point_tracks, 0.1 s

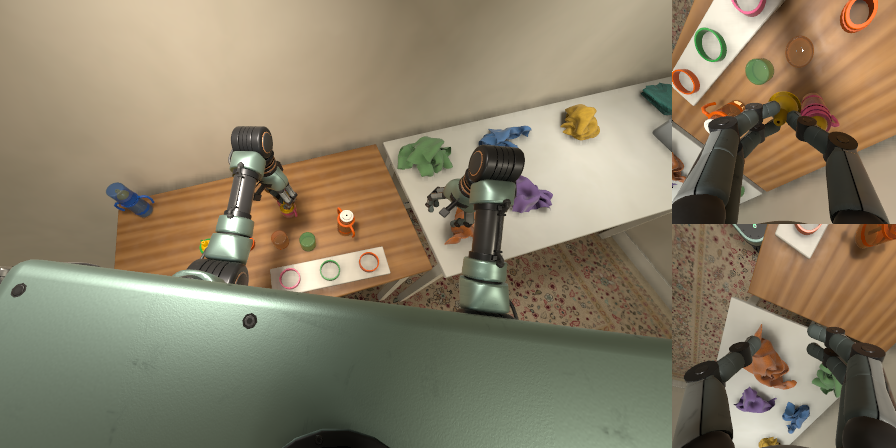R 294 -27 703, -1 36 93, -69 -68 25, 51, tips 0 -35 145, 12 33 146, -12 34 146. L -157 -69 783, 13 49 86, -85 -39 35, 5, tips 0 11 146, 12 -12 147, -12 -11 147. Base. Camera 874, 0 -42 -91
0: (464.5, 192.6, 0.591)
1: (453.8, 222.1, 0.694)
2: (433.1, 204.5, 0.712)
3: (0.000, -0.035, 0.145)
4: (0.012, 0.033, 0.146)
5: (-0.012, 0.034, 0.146)
10: (269.4, 174.4, 0.680)
11: (279.9, 198.6, 0.788)
12: (286.5, 201.6, 0.779)
13: (0.000, 0.011, 0.146)
14: (0.012, -0.012, 0.147)
15: (-0.012, -0.011, 0.147)
base: (0.000, 0.000, 0.000)

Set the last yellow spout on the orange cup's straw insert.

0: (465.2, 192.8, 0.591)
1: (454.5, 222.3, 0.694)
2: (433.6, 204.6, 0.712)
4: (0.012, 0.034, 0.146)
10: (270.0, 174.4, 0.679)
11: (281.1, 198.9, 0.786)
12: (286.3, 201.3, 0.779)
13: (0.000, 0.004, 0.143)
14: (0.012, -0.008, 0.145)
15: (-0.012, -0.008, 0.146)
base: (0.005, -0.058, 0.004)
